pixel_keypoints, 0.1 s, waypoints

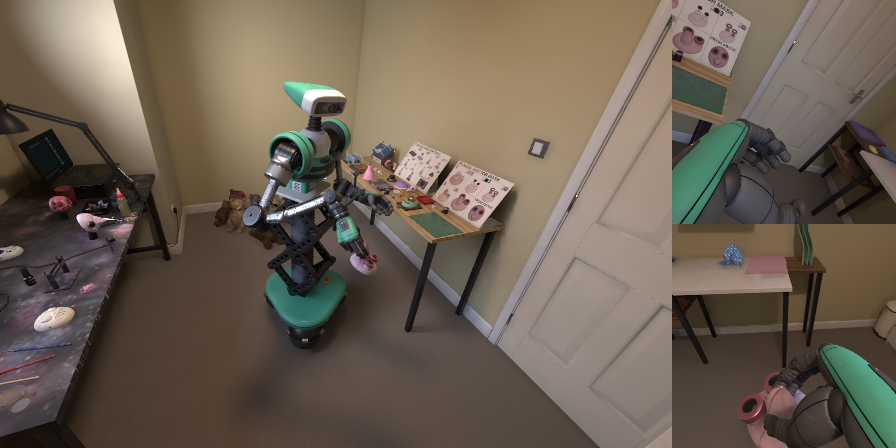R 101 95 1006, 51 74 44, -2 51 -86, 25, tips 17 26 124, 23 64 126, 6 68 125, -10 43 56, -22 42 51. L 215 -56 1222, 44 73 -52, -87 20 -46, 43, tips 15 -18 124, 21 -76 126, 4 -76 125, -12 -77 122, -27 -79 109. Base. Camera 782, 6 -86 -50

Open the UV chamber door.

R510500501526533495527541507t503534487i498484494m499483493r500500500l501498501 L534452501541481498554477503t500500500i500500500m500500500r500500500l500500500 B489466406
